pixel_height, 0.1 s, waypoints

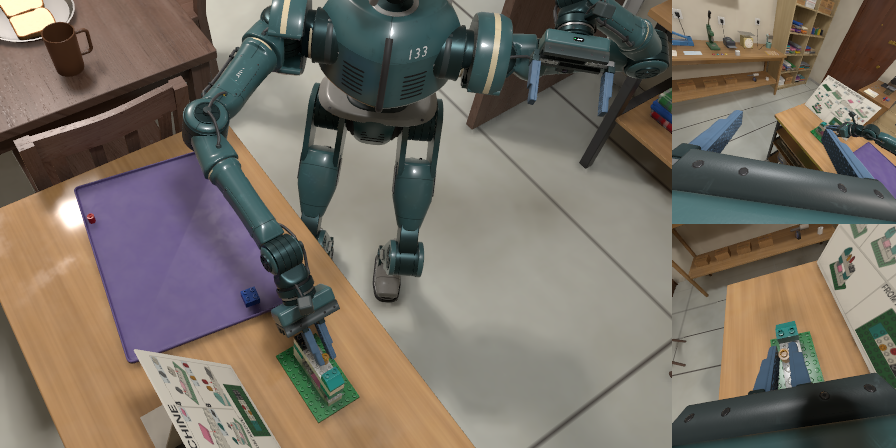R 47 1155 499, 40 68 -61, -84 0 -55, 14. L 444 799 818, -16 36 -92, -99 -2 16, 110. Base. Camera 1264, 5 82 57, 100 -6 0

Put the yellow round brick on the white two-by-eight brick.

R323356103501500501486 L567102465 B500500500
